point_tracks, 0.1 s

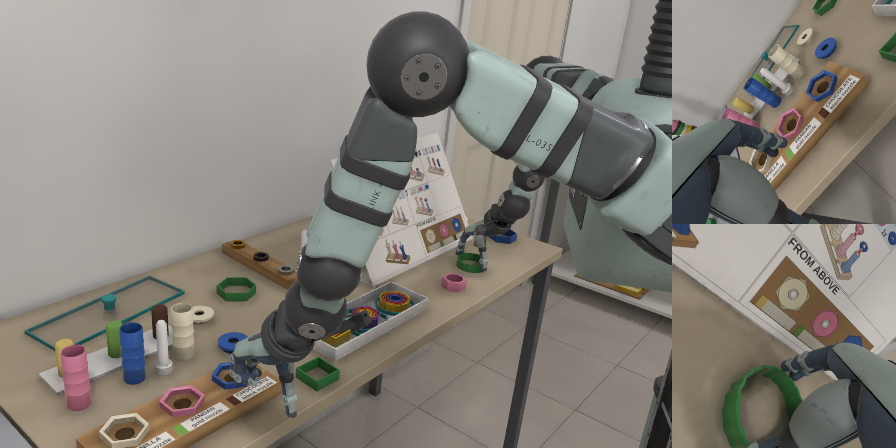R 334 85 1594, -7 93 37, -43 -36 83, 81, tips 13 -9 104, 20 88 105, 5 89 105, -8 34 55. L -93 223 860, -4 92 38, 73 29 -62, 81, tips 12 9 104, 20 -87 105, 5 -88 105, -8 -34 55. Base. Camera 681, 5 -93 -38
0: (478.2, 212.0, 1.550)
1: (483.7, 266.1, 1.553)
2: (459.0, 249.5, 1.636)
3: (0.013, -0.009, 0.104)
4: (0.020, 0.088, 0.105)
5: (0.005, 0.089, 0.105)
6: (-0.008, 0.034, 0.055)
10: (265.4, 312.4, 0.814)
11: (291.1, 409.1, 0.829)
12: (241.0, 374.8, 0.891)
13: (0.012, 0.009, 0.104)
14: (0.020, -0.087, 0.105)
15: (0.005, -0.088, 0.105)
16: (-0.008, -0.034, 0.055)
base: (0.000, 0.000, 0.000)

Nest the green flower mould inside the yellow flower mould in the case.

0: (478.2, 212.0, 1.550)
1: (482.7, 265.4, 1.556)
2: (459.9, 250.1, 1.633)
3: (0.013, -0.002, 0.105)
4: (0.020, 0.083, 0.106)
5: (0.005, 0.084, 0.105)
10: (265.4, 312.4, 0.814)
11: (291.1, 409.2, 0.829)
12: (241.0, 374.8, 0.891)
13: (0.013, 0.010, 0.104)
14: (0.020, -0.088, 0.105)
